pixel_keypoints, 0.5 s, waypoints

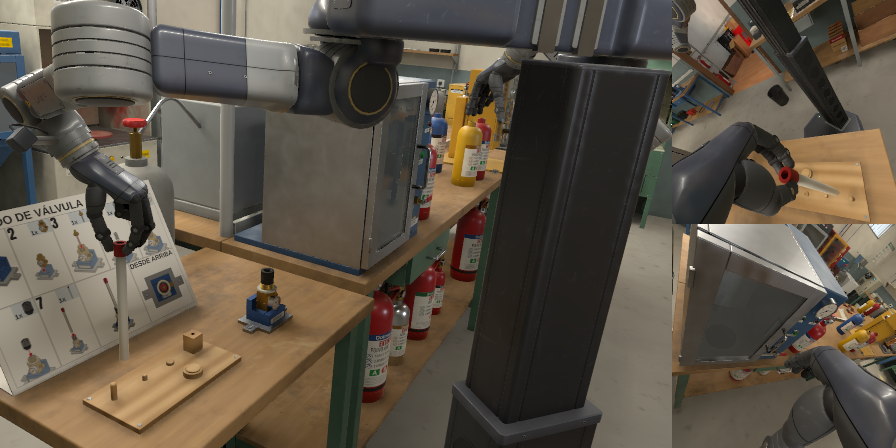R 354 -261 1300, -7 95 32, -36 -32 88, 96, tips 15 -12 123, 21 106 124, 4 106 125, -13 107 122, -28 104 102. L -329 31 834, -8 94 32, -100 -7 -5, 13, tips 15 -33 124, 23 -61 125, 6 -61 125, -10 -40 59, -21 -40 54. Base. Camera 596, 8 -94 -32

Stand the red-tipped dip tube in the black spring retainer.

R655257501662340501633330501 L350355609344460605356462604t500493498i499503499m500503499r499498496l500498497
